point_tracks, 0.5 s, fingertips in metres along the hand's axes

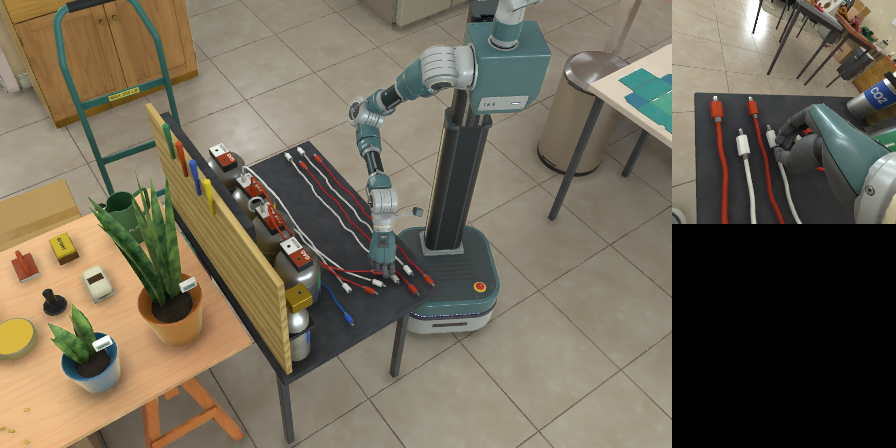R 163 139 1973, 11 66 74, -11 75 -65, 3, tips 15 37 123, 23 55 123, 6 56 125, -10 40 65, -21 39 59. Base. Camera 2334, 1 -64 -77
0: (386.5, 243.8, 1.883)
1: (388.9, 265.9, 1.980)
2: (388.5, 272.0, 1.965)
3 thumb: (0.015, 0.037, 0.123)
4 index: (0.023, 0.055, 0.123)
5 middle: (0.006, 0.056, 0.125)
6 ring: (-0.010, 0.040, 0.065)
7 little: (-0.021, 0.039, 0.059)
base: (0.000, 0.000, 0.000)

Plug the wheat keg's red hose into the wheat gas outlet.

0: (385.8, 245.8, 1.898)
1: (388.1, 265.9, 1.999)
2: (387.4, 274.1, 1.980)
3 thumb: (0.015, 0.032, 0.125)
4 index: (0.024, 0.062, 0.126)
5 middle: (0.006, 0.061, 0.125)
6 ring: (-0.010, 0.041, 0.066)
base: (0.000, 0.000, 0.001)
